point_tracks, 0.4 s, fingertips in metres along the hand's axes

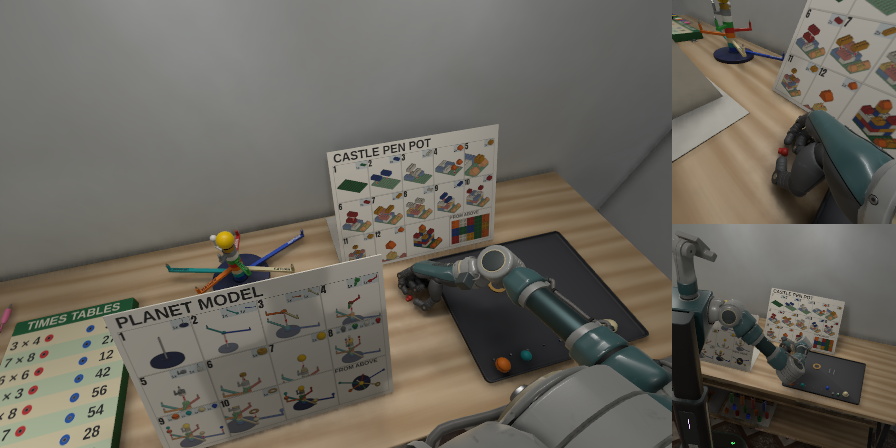R 173 179 763, -38 80 46, -62 -60 52, 10, tips 17 29 107, 17 65 108, 7 43 74, -10 40 66, -21 39 59. Base. Head -24 50. Camera 706, 0 -64 -77
0: (435.0, 260.9, 0.708)
1: (412.9, 303.2, 0.756)
2: (403.7, 294.1, 0.771)
3 thumb: (0.017, 0.029, 0.107)
4 index: (0.017, 0.065, 0.108)
5 middle: (0.007, 0.043, 0.074)
6 ring: (-0.010, 0.040, 0.066)
7 little: (-0.021, 0.039, 0.059)
base: (0.000, 0.000, 0.000)
head: (-0.419, 0.872)

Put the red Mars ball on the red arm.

0: (433.9, 262.9, 0.714)
1: (412.1, 304.8, 0.762)
2: (402.8, 295.6, 0.777)
